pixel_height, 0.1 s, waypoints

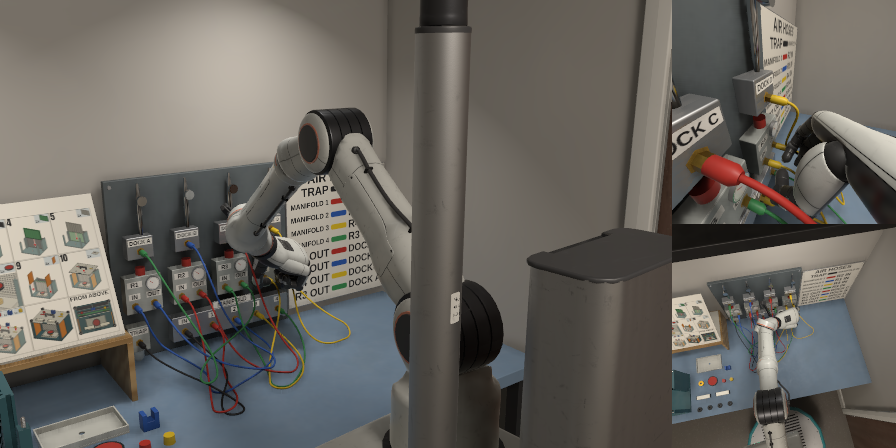R -161 558 1593, -27 84 46, 81 -5 58, 3, tips 25 48 155, 26 84 157, 9 62 106, -14 57 94, -31 55 85. Base. Camera 689, 0 25 97, 100 1 0

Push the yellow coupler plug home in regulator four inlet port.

R271283131500500500501t500500500i500500500m499500500r500500500l501500500 B500501500
